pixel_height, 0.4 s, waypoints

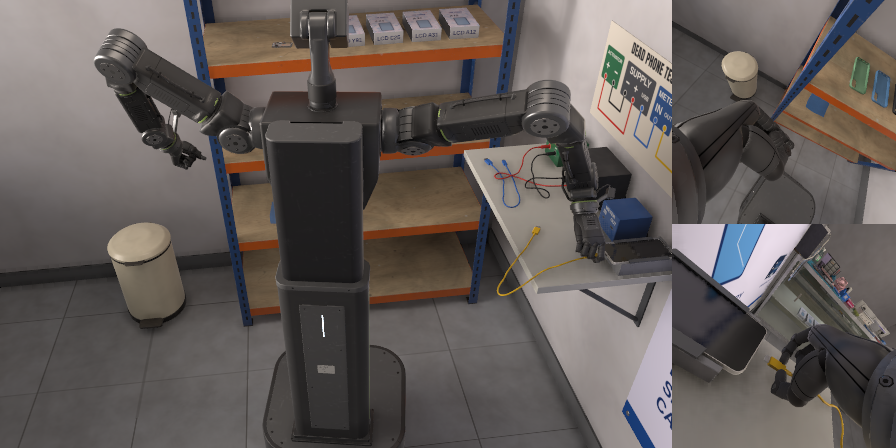R 588 997 1141, 2 100 -5, 5 -5 -100, 2, tips 14 28 90, 18 47 92, 5 38 53, -9 36 47, -18 35 43. L -424 912 1538, 80 57 17, 55 -60 -58, 0, tips 18 -37 68, 15 -40 105, 5 -37 63, -8 -33 56, -19 -32 50. Base. Camera 1026, -2 60 80, 100 4 0

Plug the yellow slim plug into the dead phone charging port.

R591258029499507505498t503511495i499489492m500500501r500500500l500500500 L202157114t500500500i500500500m500500500r500500500l500500501 B500500500
